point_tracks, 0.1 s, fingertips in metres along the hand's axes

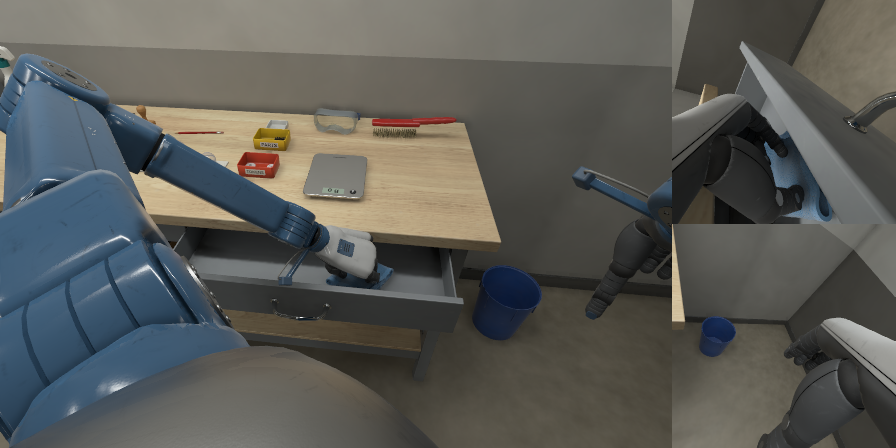R 458 93 585, 0 75 66, 79 -41 46, 136, tips 21 -16 175, 30 148 177, 6 149 178, -18 150 173, -40 147 146. L 51 138 958, 12 40 91, -97 -16 19, 28, tips 21 -33 176, 21 -102 177, 9 -62 105, -14 -57 93, -30 -56 84. Camera 1498, 0 -75 -67
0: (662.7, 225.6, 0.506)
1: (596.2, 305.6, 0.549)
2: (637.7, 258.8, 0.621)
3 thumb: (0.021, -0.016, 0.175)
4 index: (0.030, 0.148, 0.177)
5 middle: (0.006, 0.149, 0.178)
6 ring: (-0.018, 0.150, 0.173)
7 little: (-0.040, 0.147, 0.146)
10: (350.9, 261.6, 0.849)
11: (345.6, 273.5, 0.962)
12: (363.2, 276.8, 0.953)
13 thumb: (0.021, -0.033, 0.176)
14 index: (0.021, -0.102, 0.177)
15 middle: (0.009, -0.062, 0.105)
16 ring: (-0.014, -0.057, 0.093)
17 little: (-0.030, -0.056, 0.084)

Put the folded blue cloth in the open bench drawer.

0: (662.6, 225.6, 0.506)
1: (596.1, 305.6, 0.549)
2: (637.6, 258.8, 0.621)
10: (350.7, 259.6, 0.843)
11: (350.5, 272.9, 0.955)
12: (357.9, 274.3, 0.951)
13 thumb: (0.023, -0.054, 0.172)
14 index: (0.024, -0.082, 0.173)
15 middle: (0.009, -0.061, 0.100)
16 ring: (-0.014, -0.057, 0.089)
17 little: (-0.030, -0.057, 0.080)
